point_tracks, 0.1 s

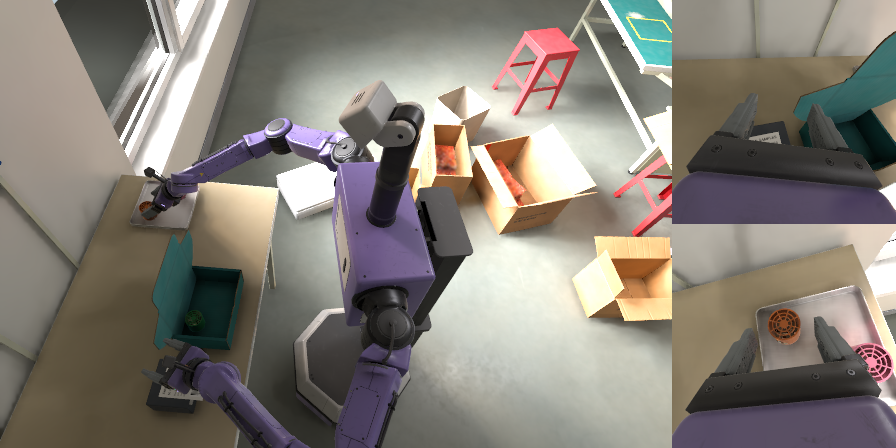R -631 -68 1434, -75 30 58, 11 -81 57, 80. L -426 325 1015, -85 -8 52, 40 -74 54, 71. Base. Camera 2061, 7 -56 -82
0: (168.8, 190.9, 1.364)
1: (145.0, 215.0, 1.405)
2: (155.6, 191.8, 1.462)
10: (191.9, 370.2, 0.952)
11: (170.2, 340.5, 1.040)
12: (146.5, 374.8, 0.990)
base: (0.000, 0.000, 0.000)

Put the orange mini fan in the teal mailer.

0: (165.3, 194.9, 1.384)
1: (141.9, 218.5, 1.425)
2: (152.5, 195.5, 1.482)
10: (191.7, 370.3, 0.952)
11: (170.1, 340.6, 1.040)
12: (146.4, 374.9, 0.990)
